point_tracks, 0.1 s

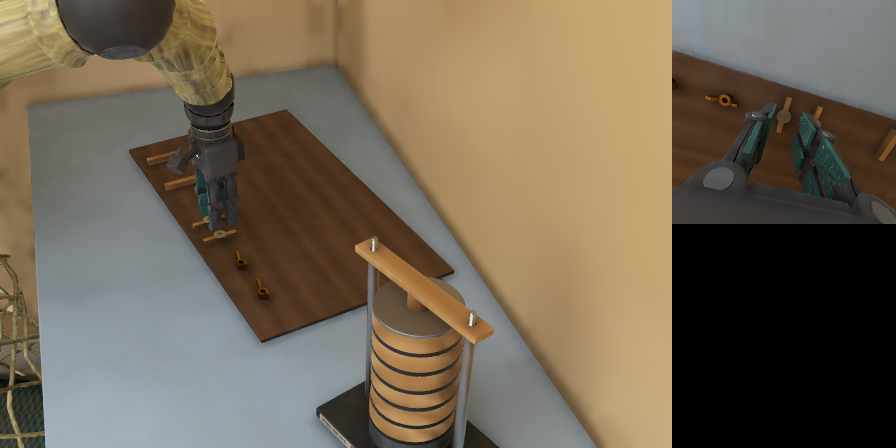R -198 -22 1533, 0 81 59, -48 -52 71, 32. Base. Camera 942, 0 -81 -58
0: (212.0, 148.8, 1.462)
1: (223.6, 217.8, 1.515)
2: (211.4, 202.0, 1.552)
base: (0.000, 0.000, 0.000)

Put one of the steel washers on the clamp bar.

0: (212.8, 155.8, 1.470)
1: (224.2, 224.3, 1.522)
2: (212.1, 208.4, 1.559)
